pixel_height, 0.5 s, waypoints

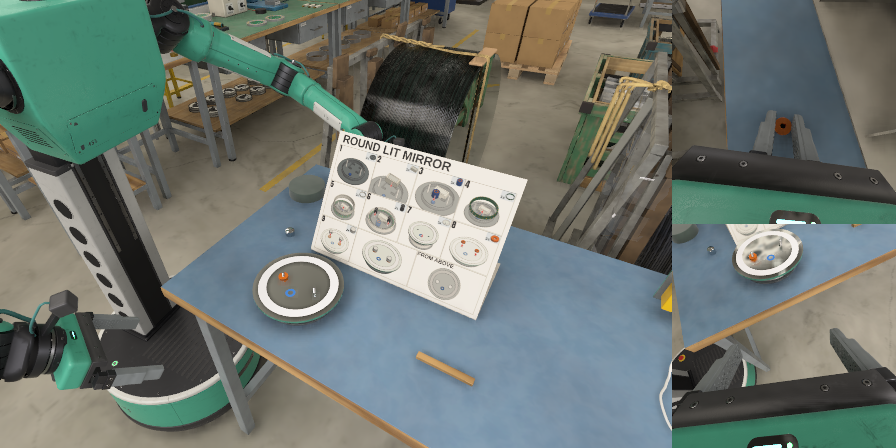R -330 553 370, 59 65 47, 63 -1 -78, 110. L 169 670 916, 46 71 -53, -76 0 -65, 20. Base. Camera 686, -1 63 77, 100 2 0

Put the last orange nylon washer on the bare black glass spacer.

R140345133 L401177097501500500480 B500500500
